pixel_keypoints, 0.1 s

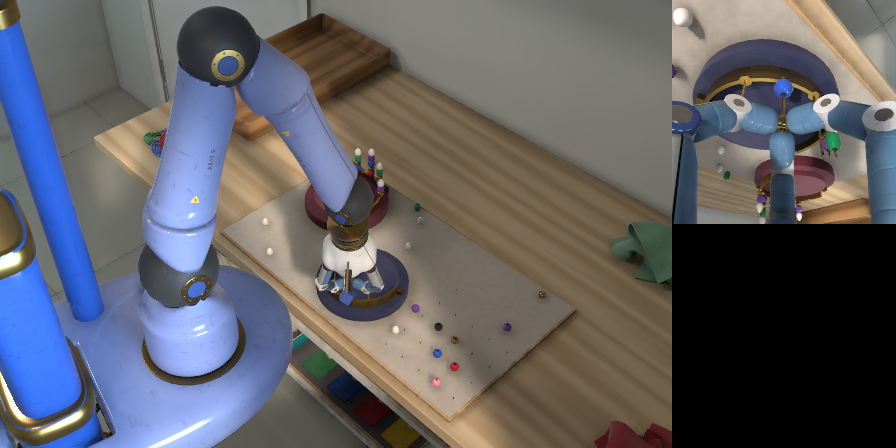R 24 99 1440, 3 54 84, -84 -45 31, 7, tips 0 -13 132, 10 5 132, -10 4 131. Base. Camera 1141, -1 -73 -68

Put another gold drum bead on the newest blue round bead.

R512534502518592503509583501t500504497i495496496m503497497
